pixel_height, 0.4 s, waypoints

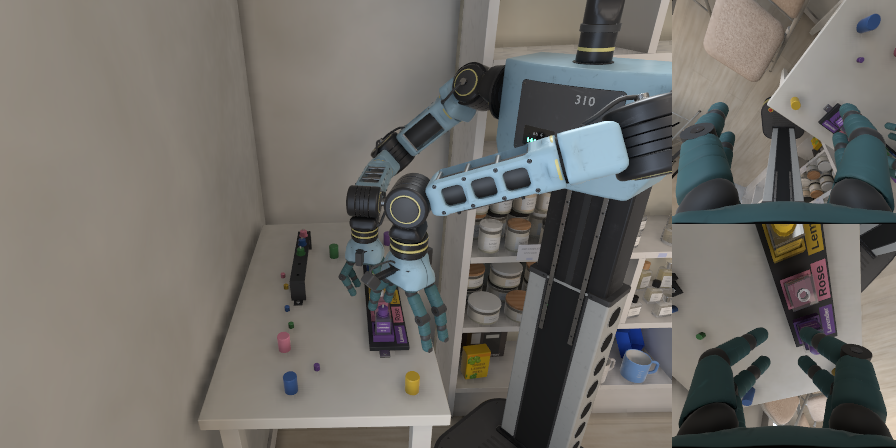R 43 615 860, 0 100 -1, 95 0 -32, 32, tips 18 -24 131, 19 24 131, -19 24 131, -19 -24 131. L 99 499 606, 0 100 0, -59 0 81, 112, tips 19 66 131, 19 -66 131, -19 -66 131, -19 66 131. Base. Camera 741, -2 46 89, 100 4 0

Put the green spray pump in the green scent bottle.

R338264127500444500501t500500500i500500500m500500500r500500500 L405317242500500500500 B500500500
